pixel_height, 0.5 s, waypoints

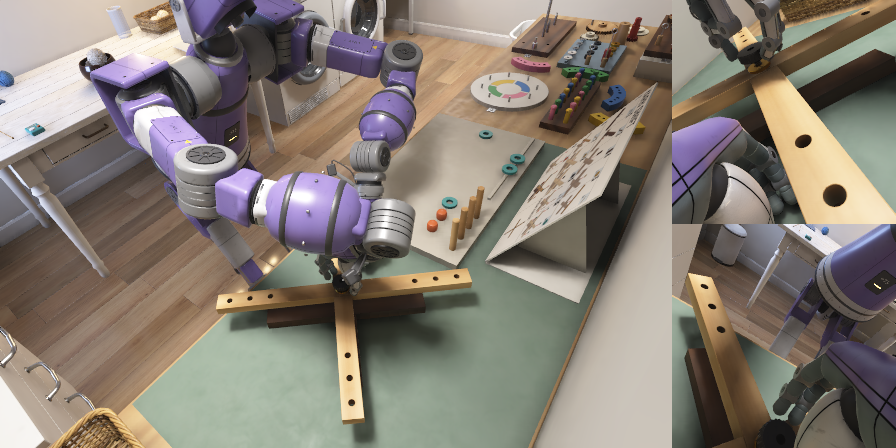R -53 625 488, -1 100 0, -70 -1 71, 46, tips 15 16 124, 24 77 125, 6 78 125, -10 41 66. L -25 717 631, -17 98 -1, -5 0 100, 20, tips 15 -29 124, 23 -64 125, 6 -65 125, -10 -40 66. Base. Camera 736, -7 70 71, 99 10 0

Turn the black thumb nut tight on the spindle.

R341279111500500500466t502527494i499483498m500484497r500500497 L357253019500500500499t500500500i500500500m500501500r500500500 B500500500
